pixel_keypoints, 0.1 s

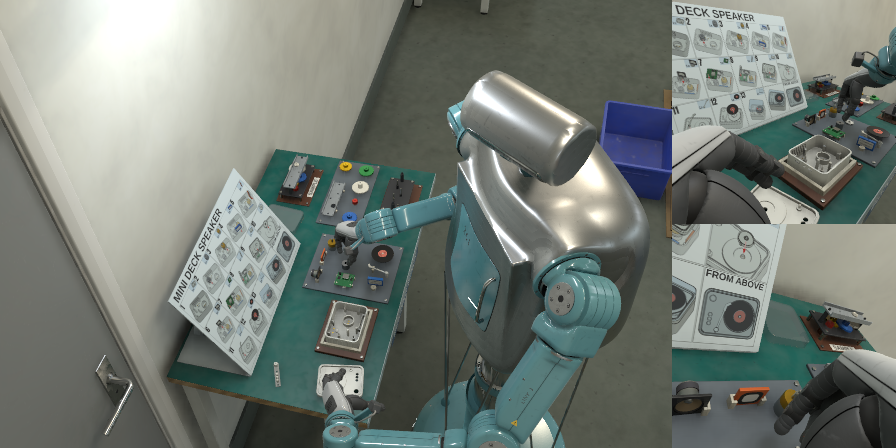R 23 81 1946, -10 72 69, -49 -63 60, 19, tips 15 22 124, 15 70 126, 7 43 74. L 51 357 1605, 56 3 83, 71 50 -50, 96, tips 15 12 123, 21 -106 124, 4 -106 125. Base. Camera 2367, -6 -66 -75

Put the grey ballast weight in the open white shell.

R513497502510552503505541501t500500500i500500500m500500500 L491760500 B500500500
